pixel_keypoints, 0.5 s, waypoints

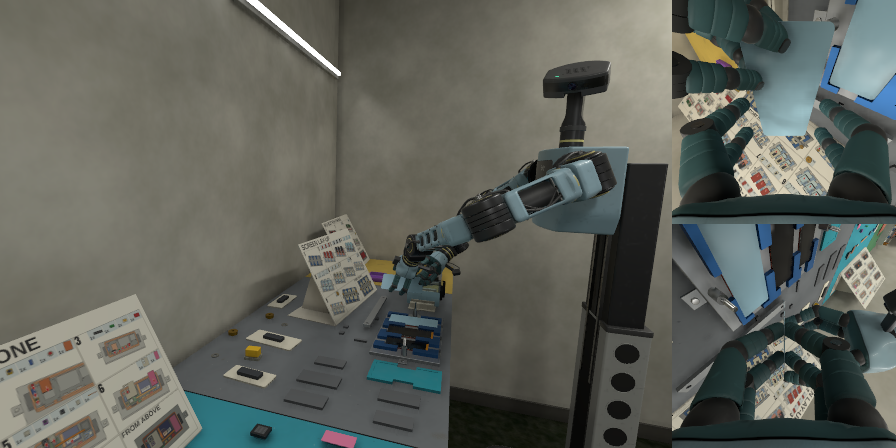R 287 197 1280, -74 58 -35, -18 -67 -72, 0, tips 19 -6 131, 19 6 131, -19 7 130, -19 -5 131. L 218 195 1273, -16 60 78, -26 74 -62, 72, tips 18 45 131, 19 -44 131, -19 -44 131, -19 44 131. Base. Camera 521, 2 -99 -15

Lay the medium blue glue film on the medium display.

R602551500580585503580579497t500508496i500488494m500489494r500512494 L572558505559598507563570502t500497500i500502500m500503500r500498500 B500500500
